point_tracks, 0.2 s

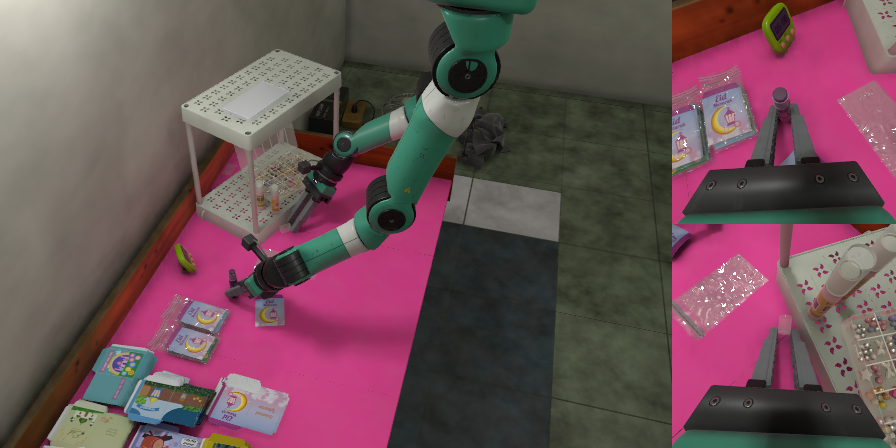R -106 1 1741, -56 78 29, -47 -58 66, 18. L -224 144 1564, -59 26 77, 58 -53 62, 17. Base. Camera 1162, 1 -75 -66
0: (318.6, 184.7, 1.706)
1: (295.0, 228.0, 1.728)
2: (288.4, 218.9, 1.754)
10: (261.1, 277.6, 1.472)
11: (239.0, 283.6, 1.575)
12: (227.8, 293.4, 1.552)
base: (0.000, 0.000, 0.000)

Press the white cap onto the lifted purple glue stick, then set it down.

0: (319.7, 180.8, 1.698)
1: (295.2, 223.1, 1.725)
2: (290.3, 216.7, 1.742)
10: (260.8, 275.4, 1.467)
11: (237.4, 282.7, 1.568)
12: (229.1, 289.9, 1.551)
